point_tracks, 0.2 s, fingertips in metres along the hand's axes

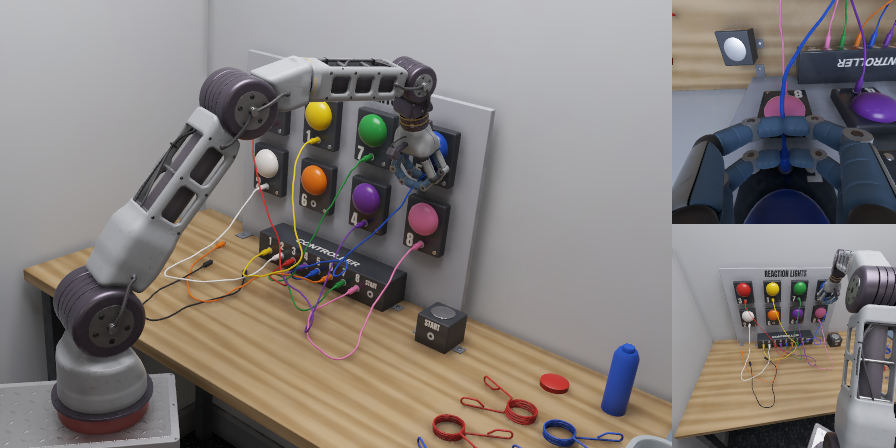R 180 -84 1702, 13 79 59, -77 -30 57, 0, tips 18 -6 129, 18 5 129, -18 12 130, -18 -11 130. Base. Camera 893, 8 -92 -39
0: (414.9, 135.9, 1.631)
1: (422.6, 185.2, 1.697)
2: (415.0, 182.6, 1.708)
3 thumb: (0.018, -0.006, 0.129)
4 index: (0.018, 0.005, 0.129)
5 middle: (-0.018, 0.012, 0.130)
6 ring: (-0.018, -0.011, 0.130)
base: (0.000, 0.000, 0.000)

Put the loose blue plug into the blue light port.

0: (415.5, 134.4, 1.631)
1: (427.0, 184.5, 1.692)
2: (412.5, 179.7, 1.714)
3 thumb: (0.018, -0.019, 0.131)
4 index: (0.018, 0.019, 0.131)
5 middle: (-0.018, 0.019, 0.131)
6 ring: (-0.018, -0.019, 0.131)
